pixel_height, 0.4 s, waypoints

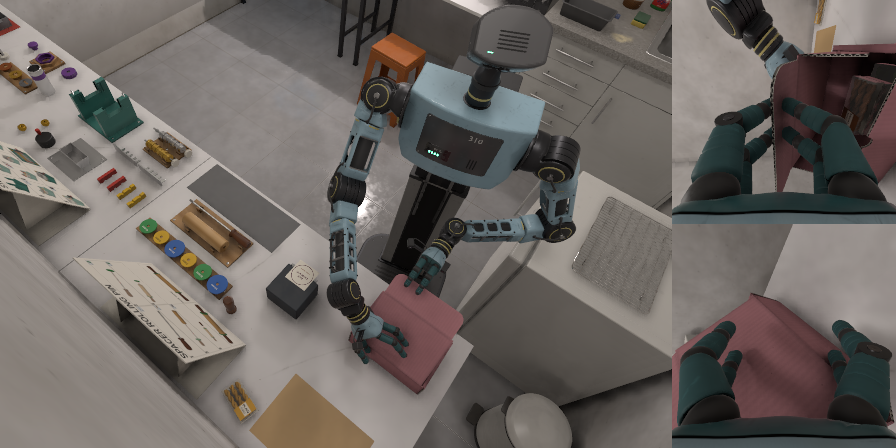R 212 1138 320, 56 69 -46, -77 63 1, 100, tips 19 -58 131, 19 58 131, -19 60 130, -19 -58 131. L 286 1052 471, -60 9 -79, 5 100 7, 0, tips 19 4 129, 19 -9 131, -19 -10 131, -19 5 129. Base. Camera 1253, 6 84 54, 100 -7 0

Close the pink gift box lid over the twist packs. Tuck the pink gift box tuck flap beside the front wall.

R384350113501497503501t500500500i500500500m500495502r500500500 L407294157484501512500t500491496i500519491m500519491r500486492 B500500500
